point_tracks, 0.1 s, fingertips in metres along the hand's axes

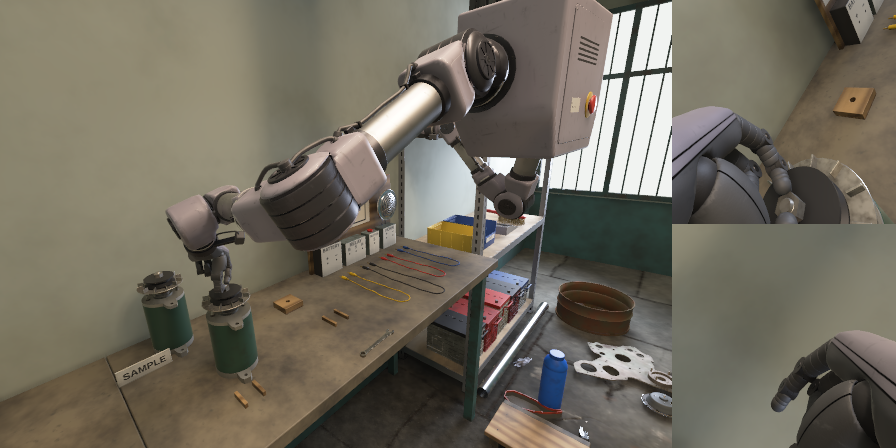R 200 -298 1212, -64 55 53, -62 -78 6, 22, tips 15 21 124, 23 72 125, 5 44 74, -11 40 66, -27 37 60. L -263 150 757, 5 96 28, 19 27 -94, 6, tips 16 -30 108, 22 -59 109, 5 -44 65, -12 -42 58, -28 -40 53. Base. Camera 556, -6 -96 -29
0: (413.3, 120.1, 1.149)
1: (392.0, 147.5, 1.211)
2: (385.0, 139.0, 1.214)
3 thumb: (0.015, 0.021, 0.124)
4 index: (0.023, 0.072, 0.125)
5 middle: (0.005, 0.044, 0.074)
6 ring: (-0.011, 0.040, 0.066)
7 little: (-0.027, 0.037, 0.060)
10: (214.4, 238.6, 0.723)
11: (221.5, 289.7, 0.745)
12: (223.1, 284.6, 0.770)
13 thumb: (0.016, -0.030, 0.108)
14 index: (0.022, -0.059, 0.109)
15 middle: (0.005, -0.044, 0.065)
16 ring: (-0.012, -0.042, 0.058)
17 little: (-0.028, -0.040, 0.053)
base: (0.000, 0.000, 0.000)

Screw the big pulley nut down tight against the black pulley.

0: (413.3, 120.1, 1.149)
1: (392.0, 147.5, 1.211)
2: (385.0, 139.0, 1.213)
4 index: (0.022, 0.072, 0.125)
6 ring: (-0.012, 0.040, 0.065)
10: (214.4, 239.3, 0.724)
11: (219.8, 289.7, 0.748)
12: (224.8, 285.7, 0.767)
13 thumb: (0.017, -0.040, 0.104)
14 index: (0.021, -0.050, 0.105)
15 middle: (0.005, -0.045, 0.064)
16 ring: (-0.012, -0.043, 0.057)
17 little: (-0.027, -0.040, 0.053)
